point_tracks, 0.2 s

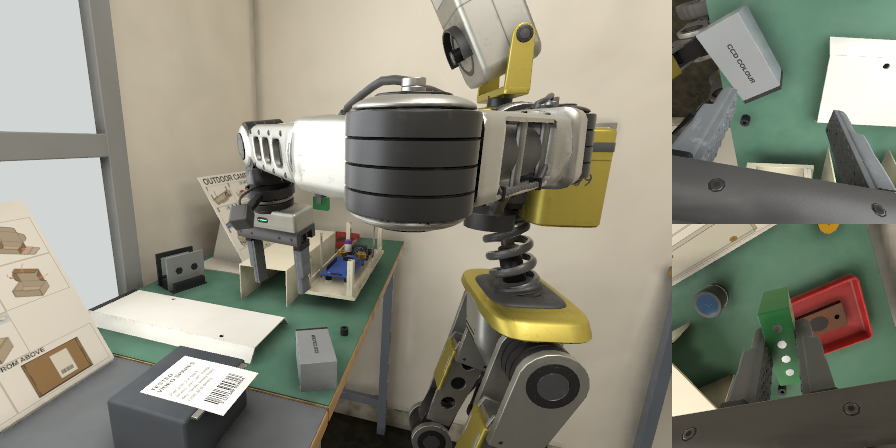R -52 -86 1266, -2 97 24, 53 -20 83, 19. L -86 86 551, 5 94 35, -87 -13 47, 72. Base. Camera 368, 2 -97 -23
0: (320.7, 165.5, 1.237)
1: (317.3, 200.0, 1.249)
2: (323.4, 198.5, 1.282)
10: (271.4, 204.8, 0.509)
11: (257.7, 272.2, 0.573)
12: (304.8, 284.1, 0.529)
base: (0.000, 0.000, 0.000)

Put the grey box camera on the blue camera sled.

0: (326.4, 157.2, 1.192)
1: (323.9, 193.0, 1.207)
2: (328.3, 191.9, 1.233)
10: (292.4, 221.4, 0.499)
11: (268.9, 288.7, 0.557)
12: (326.1, 293.8, 0.543)
